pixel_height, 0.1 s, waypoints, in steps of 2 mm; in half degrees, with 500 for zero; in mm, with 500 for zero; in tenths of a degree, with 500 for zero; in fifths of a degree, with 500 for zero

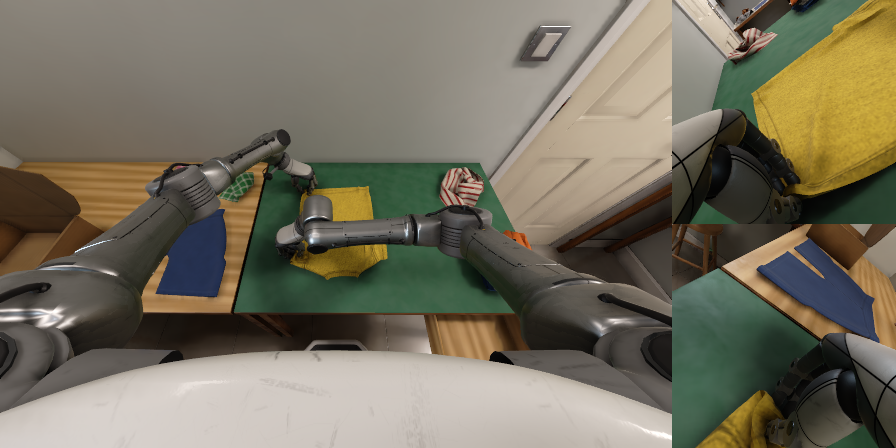R -138 678 332, 9 100 0, -100 9 4, 10, tips 16 37 135, 25 66 135, 7 61 135, -11 65 131. L -121 679 612, 2 100 0, -100 2 -8, 7, tips 16 -37 134, 25 -60 136, 6 -60 135, -11 -61 131. Base. Head 0 56. Camera 1496, 0 83 56, 100 0 0

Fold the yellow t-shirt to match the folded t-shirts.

R295254407499500500490t501509500i500493501m500491500r500493500 L305191407499499500493t501494500i500508499m500508500r500508500 B500500500 E501500
